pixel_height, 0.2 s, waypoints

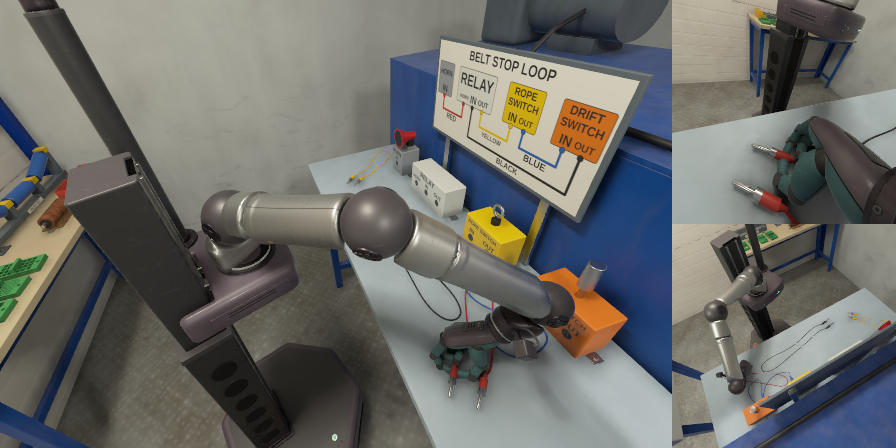R 166 657 290, -18 92 -34, -88 0 47, 0, tips 18 35 105, 19 57 106, 7 43 70, -10 40 62, -21 40 56. Base. Camera 652, -7 62 78, 99 11 0

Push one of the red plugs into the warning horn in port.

R453369014500500500499t501513493i503486492m500500497r500500497l500500498
